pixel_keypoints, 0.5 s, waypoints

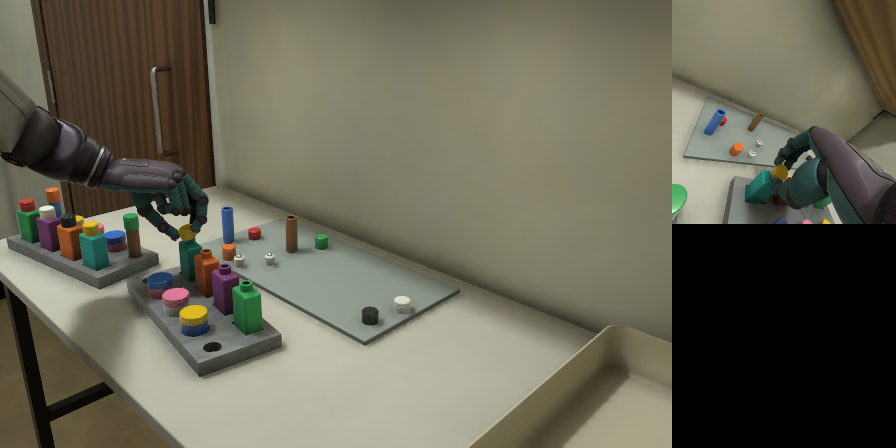R -222 4 886, 35 83 44, 90 -43 9, 16, tips 15 31 124, 24 61 126, 6 62 125, -10 43 56, -22 42 51. Base. Camera 430, 1 -93 -37

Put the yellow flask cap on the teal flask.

R328393507345511503358506503t501510497i499495497m500496498r500500500l501500500 B500500500
